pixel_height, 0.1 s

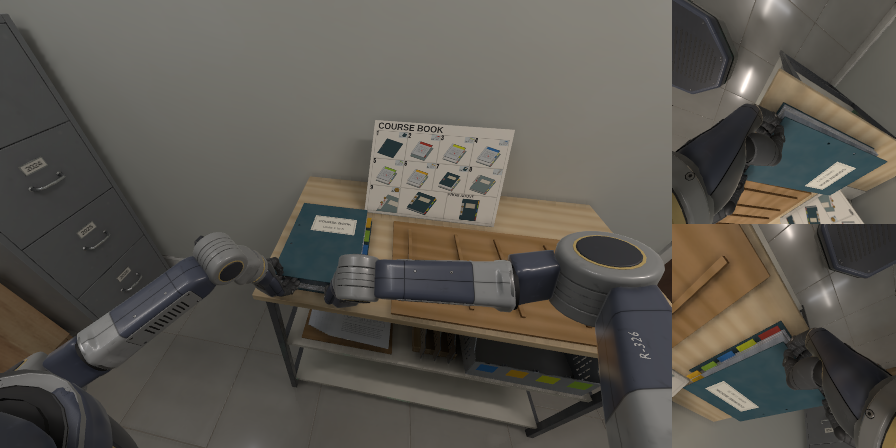R 19 522 412, -16 35 92, 3 94 -35, 0, tips 22 69 103, 21 76 126, 5 75 127, -12 79 122, -28 80 109. L -120 521 437, 49 34 80, 15 -94 31, 0, tips 22 -69 102, 21 -76 127, 3 -76 127, -12 -79 122, -28 -80 109. Base. Camera 595, 0 66 75, 100 0 0

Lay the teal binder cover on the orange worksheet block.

R342271072501500501500t503517478i500485498m500486497r500499500l500500500 L286262073500500499500t504484479i499514498m500515496r499501500l501500500 B500500500
